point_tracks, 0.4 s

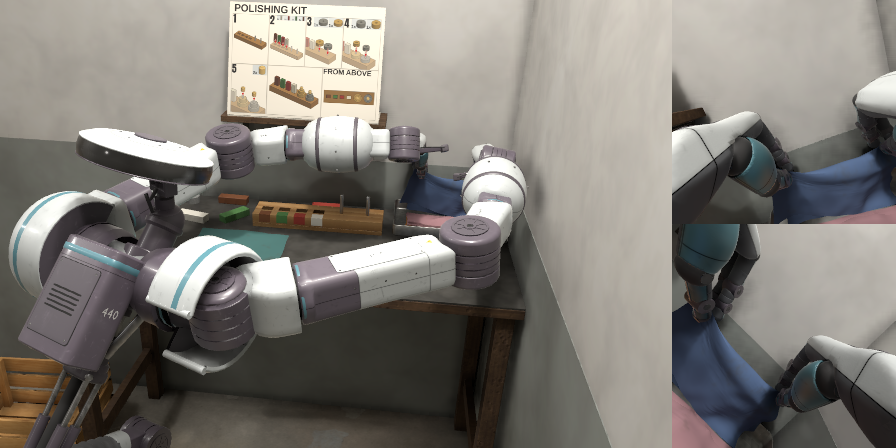R 428 -129 1829, 22 53 82, 0 -84 54, 0, tips 21 54 154, 31 70 156, 6 59 154. L 249 -156 1834, 24 62 75, -2 77 -64, 0, tips 20 -48 153, 30 -65 155, 6 -73 153. Base. Camera 1582, 3 -90 -43
0: (481.8, 152.8, 1.731)
1: (483.3, 181.3, 1.824)
2: (482.4, 175.8, 1.834)
3: (0.021, 0.054, 0.154)
4: (0.031, 0.070, 0.156)
5: (0.006, 0.059, 0.154)
10: (414.5, 139.6, 1.744)
11: (420.9, 171.8, 1.827)
12: (420.4, 166.8, 1.840)
13: (0.020, -0.048, 0.153)
14: (0.030, -0.065, 0.155)
15: (0.006, -0.073, 0.153)
base: (0.000, 0.000, 0.000)

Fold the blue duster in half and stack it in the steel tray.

0: (479.2, 158.2, 1.736)
1: (480.6, 186.9, 1.828)
2: (479.7, 181.3, 1.839)
3: (0.022, 0.066, 0.150)
4: (0.030, 0.059, 0.152)
5: (0.006, 0.056, 0.153)
10: (412.6, 140.9, 1.747)
11: (419.1, 173.0, 1.830)
12: (418.6, 168.1, 1.842)
13: (0.023, -0.060, 0.150)
14: (0.029, -0.053, 0.151)
